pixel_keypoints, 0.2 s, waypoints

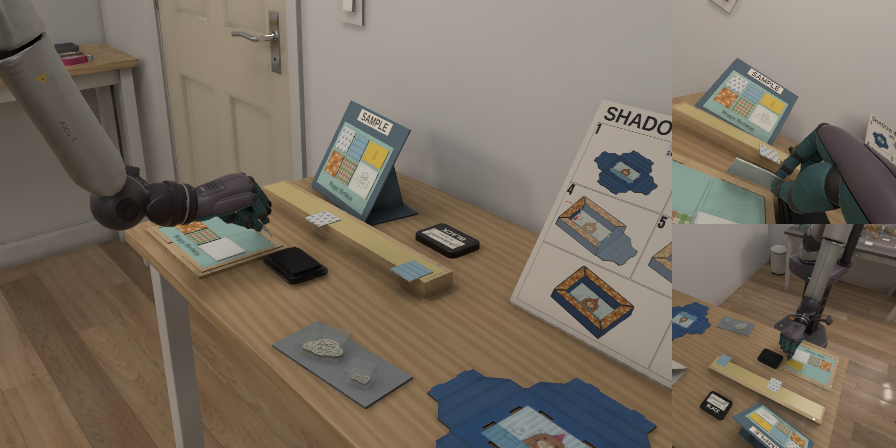R -121 -3 1133, 48 54 69, 71 -70 6, 0, tips 16 42 124, 16 55 126, 7 44 68, -10 42 60, -22 40 55. Base. Camera 533, -2 -90 -43

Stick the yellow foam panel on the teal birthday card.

R369448506411517507420504507t502504499i500496499m500500499r500500500l501500499 B500500500
